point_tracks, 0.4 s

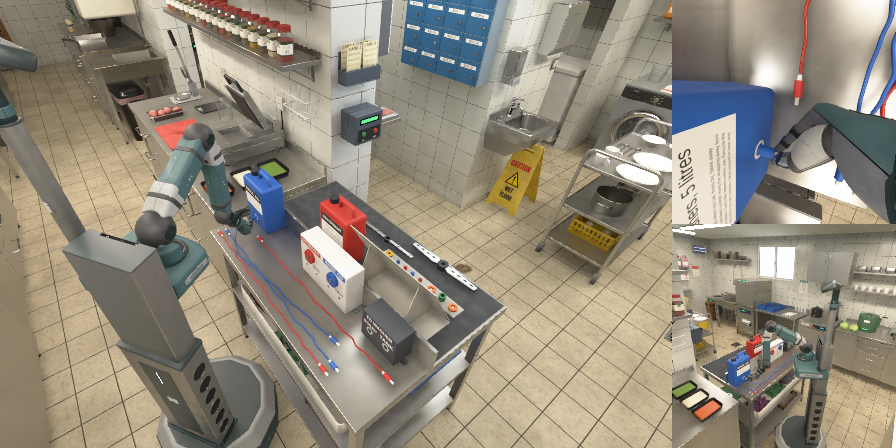R -403 -19 1703, 8 -40 91, 19 90 38, 0, tips 11 39 124, 16 55 126, 6 44 67. Base. Camera 1138, 1 -77 -64
0: (241.3, 229.7, 1.593)
1: (248.8, 217.1, 1.699)
2: (250.0, 220.9, 1.707)
3: (0.011, 0.039, 0.124)
4: (0.016, 0.055, 0.126)
5: (0.006, 0.044, 0.067)
base: (0.000, 0.000, 0.000)

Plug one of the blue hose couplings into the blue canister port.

0: (241.9, 229.6, 1.596)
1: (249.4, 216.6, 1.701)
2: (250.7, 220.5, 1.709)
3: (0.016, 0.047, 0.122)
4: (0.018, 0.045, 0.123)
5: (0.006, 0.044, 0.069)
